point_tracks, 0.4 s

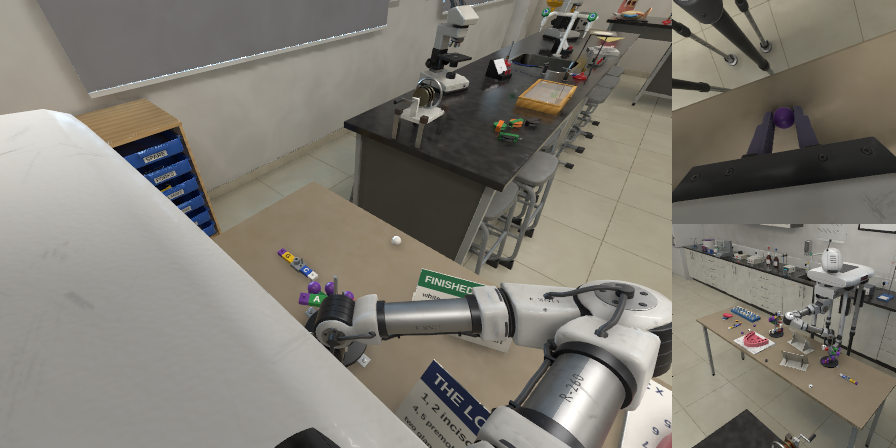R -57 344 578, -26 84 47, -65 -51 56, 27. Base. Head 44 43. Camera 660, 0 -73 -68
0: (320.7, 359.9, 0.522)
1: (313.4, 408.6, 0.565)
2: (299.0, 388.2, 0.591)
base: (0.000, 0.000, 0.000)
head: (0.765, 0.750)

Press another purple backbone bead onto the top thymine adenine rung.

0: (319.8, 354.4, 0.509)
1: (312.9, 404.6, 0.552)
2: (298.1, 385.3, 0.577)
